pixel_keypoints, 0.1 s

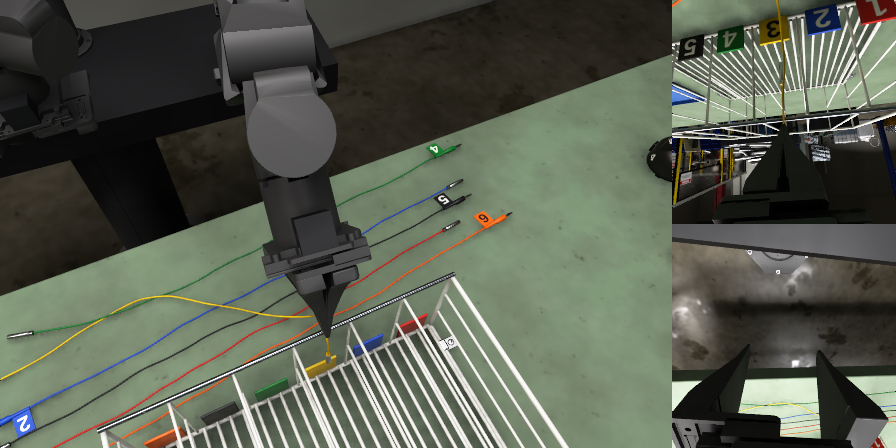R -358 -127 670, 5 56 83, 93 -32 16, 75. L -11 94 482, 24 96 13, 95 -26 19, 0. Camera 607, 2 -55 -84

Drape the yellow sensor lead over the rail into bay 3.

R173239500 L456462493497644491477653491
